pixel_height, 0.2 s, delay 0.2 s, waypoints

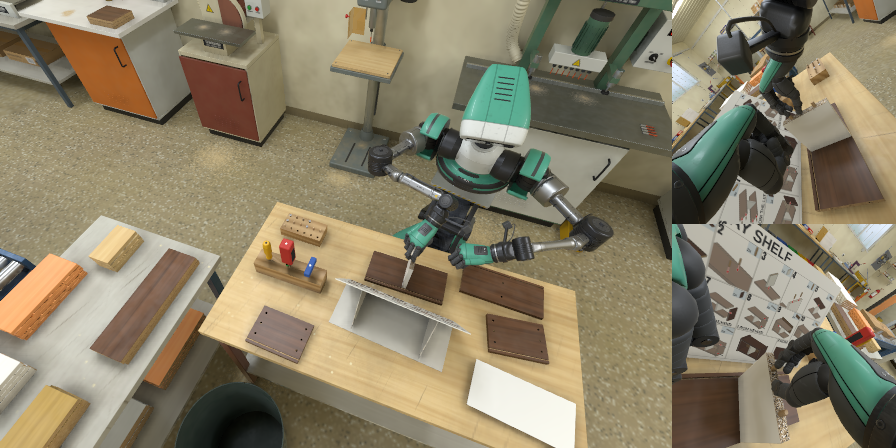R 313 1027 640, -9 99 -11, -76 -13 -63, 15, tips 15 32 124, 23 62 126, 6 62 125, -10 41 65, -22 39 59. L 435 999 600, -31 95 6, 94 31 -16, 0, tips 21 -44 80, 18 -48 125, 6 -44 74, -10 -41 66, -22 -39 60. Base. Camera 1209, 2 80 60, 100 -3 0

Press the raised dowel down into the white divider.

R415253191506500498503t500500500i501508502m500500500r500500500l500500500 L452262208501500500500t500500500i499500500m500500500r500500501l500500501 B500500500
